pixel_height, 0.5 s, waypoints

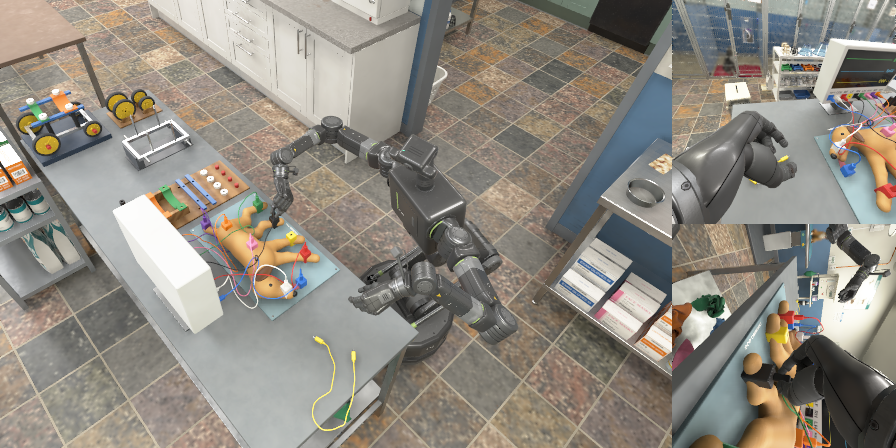R -178 1369 1209, -50 67 -54, 69 -7 -72, 0, tips 10 38 123, 16 59 126, 7 45 63, -10 43 56, -22 42 51. L 116 1192 735, -48 74 47, 70 1 71, 15, tips 15 -26 124, 15 -68 126, 6 -43 74, -10 -40 66, -21 -39 59. Base. Camera 1446, 3 76 65, 100 -5 0

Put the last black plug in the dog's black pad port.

R274211080501500500500t509525489i506469485m500500500r500500500l501499500 L355294253500500500501t500500500i500501500m500500499r500501499l500500500 B500501500
